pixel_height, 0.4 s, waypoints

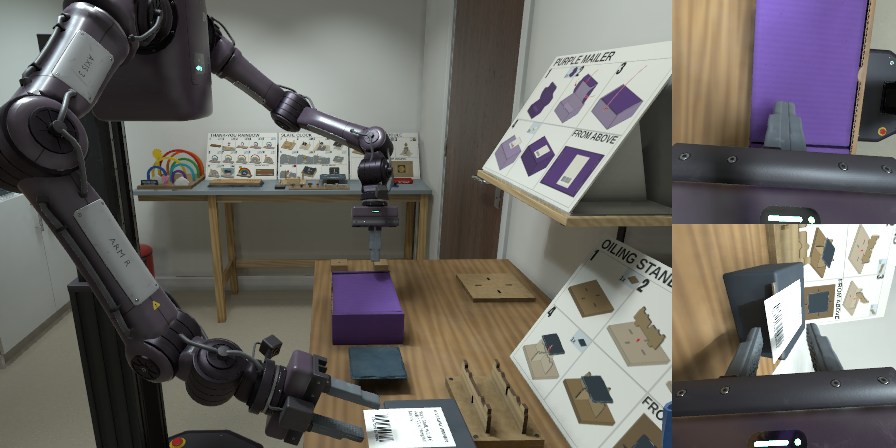R 37 430 522, 93 37 5, 37 -93 2, 46. L 95 388 1031, 0 93 -38, -100 0 -1, 0. Base. Camera 524, 0 28 96, 100 0 0

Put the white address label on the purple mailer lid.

R370419089500500500500 L374256136500500500501 B500500500
